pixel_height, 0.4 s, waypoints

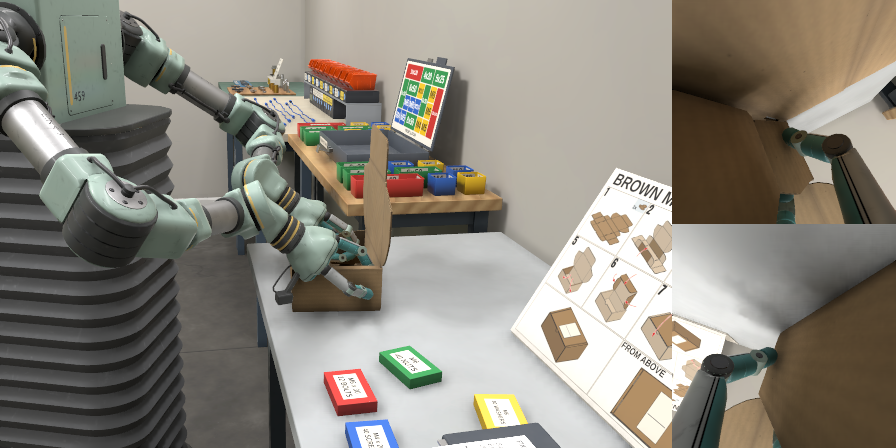R 57 439 1075, 79 60 13, -9 -9 99, 9, tips 0 -16 145, 4 6 144, -14 7 144. L 37 450 1286, 78 62 5, -5 -2 100, 0, tips 0 6 145, 0 -6 143, -9 -5 147. Base. Camera 478, 1 29 96, 100 -2 0

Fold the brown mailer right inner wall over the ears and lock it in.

R363301015501500497491t500504498i503496501m503497499 L349256018501500494532t500476483i476520475m533519470 B500500500
